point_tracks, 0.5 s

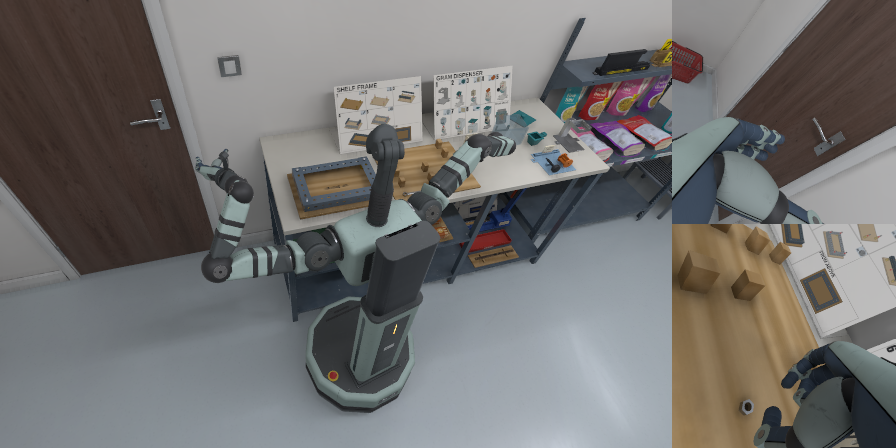R 561 -272 1819, -4 65 76, -72 -55 42, 13, tips 14 21 90, 15 57 91, 5 36 62, -8 34 55. L -406 -222 1328, -9 -74 67, 95 -26 -17, 81, tips 13 10 103, 18 -89 104, 3 -89 105, -11 -90 102. Base. Camera 2081, 4 -64 -77
0: (467.8, 141.0, 1.728)
1: (463.2, 164.2, 1.812)
2: (457.0, 160.7, 1.826)
3: (0.014, 0.021, 0.090)
4: (0.015, 0.057, 0.091)
5: (0.005, 0.036, 0.062)
6: (-0.008, 0.034, 0.055)
10: (206.5, 179.5, 1.248)
11: (224.9, 150.5, 1.320)
12: (197.2, 159.5, 1.336)
13: (0.013, 0.010, 0.103)
14: (0.018, -0.089, 0.104)
15: (0.003, -0.089, 0.105)
16: (-0.011, -0.090, 0.102)
base: (0.000, 0.000, 0.000)

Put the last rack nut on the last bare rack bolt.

0: (465.7, 147.7, 1.755)
1: (460.8, 170.2, 1.840)
2: (454.9, 166.4, 1.854)
4: (0.014, 0.057, 0.091)
6: (-0.009, 0.034, 0.056)
10: (206.5, 179.6, 1.248)
11: (224.9, 150.5, 1.320)
12: (197.2, 159.5, 1.336)
